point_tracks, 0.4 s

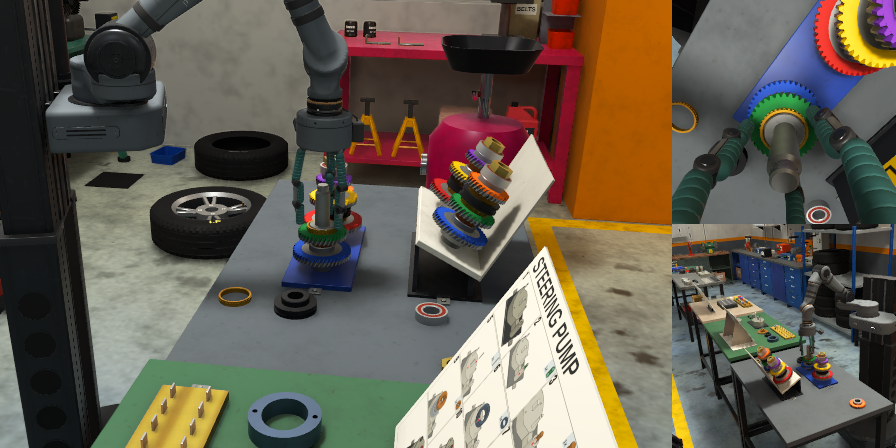R -26 -16 1371, -3 93 37, 27 -35 89, 69. Base. Camera 583, 2 -93 -38
0: (322.6, 153.5, 1.326)
1: (314.3, 223.1, 1.332)
2: (328.1, 206.9, 1.411)
base: (0.000, 0.000, 0.000)

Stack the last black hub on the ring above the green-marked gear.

0: (319.7, 112.0, 1.280)
1: (311.3, 184.4, 1.285)
2: (325.8, 169.7, 1.365)
